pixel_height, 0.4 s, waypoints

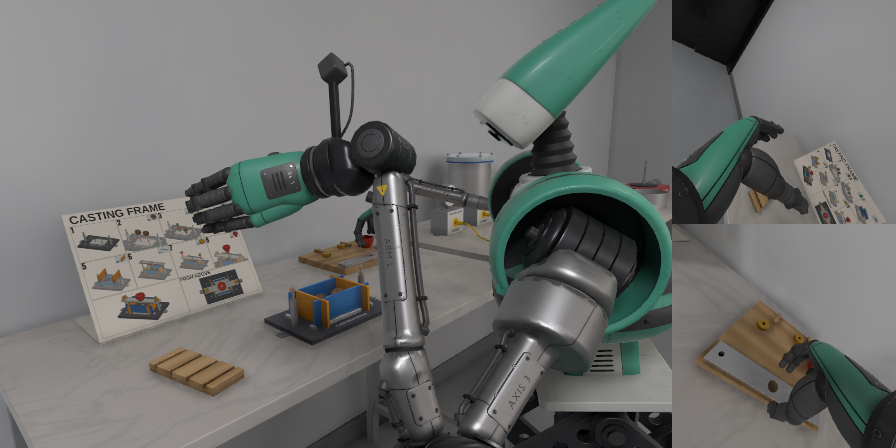R 90 388 1472, -1 100 0, -69 -1 73, 53, tips 15 13 124, 23 80 125, 6 81 125, -10 41 66, -21 39 60. L -132 82 635, -45 23 86, 86 -14 49, 96, tips 15 12 123, 21 -106 124, 4 -106 125, -13 -107 122, -28 -104 102. Base. Camera 455, -1 21 98, 100 4 0

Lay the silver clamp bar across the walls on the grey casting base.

R368253036498500497500t500502500i500499500m500499500r500500500l500500500 L237185373 B500500500
